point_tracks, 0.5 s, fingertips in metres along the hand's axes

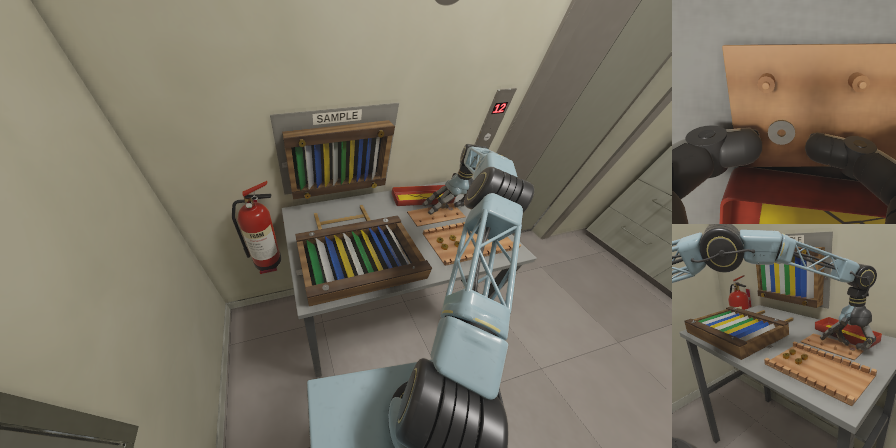R 561 -84 1201, 0 71 70, -98 13 -14, 31, tips 0 -28 158, 30 125 157, 0 26 160, -30 124 157. Base. Camera 795, 0 -71 -70
0: (458.8, 185.6, 1.117)
1: (454.8, 205.2, 1.205)
2: (445.2, 206.4, 1.198)
3 thumb: (0.000, -0.028, 0.158)
4 index: (0.030, 0.125, 0.157)
5 middle: (0.000, 0.026, 0.160)
6 ring: (-0.030, 0.124, 0.157)
base: (0.000, 0.000, 0.000)

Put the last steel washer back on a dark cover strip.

0: (457.9, 187.7, 1.125)
1: (453.5, 207.0, 1.212)
2: (445.1, 208.1, 1.206)
3 thumb: (0.000, -0.024, 0.158)
4 index: (0.030, 0.124, 0.158)
5 middle: (0.000, 0.022, 0.160)
6 ring: (-0.030, 0.124, 0.158)
